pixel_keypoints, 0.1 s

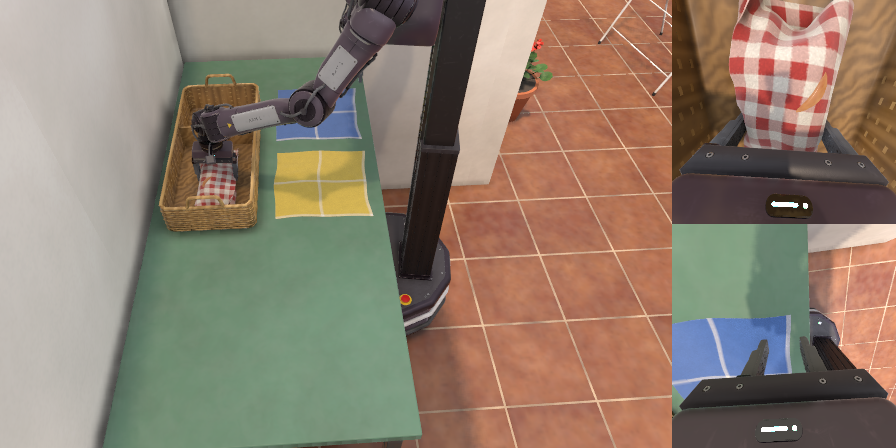R 58 -514 1852, 0 65 76, 100 -3 2, 44. L -358 -145 1585, -4 65 76, -100 2 -7, 97. Base. Camera 1149, 0 -64 -76

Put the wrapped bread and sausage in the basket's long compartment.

R516236500 L377385504361431504404430504 B500500500
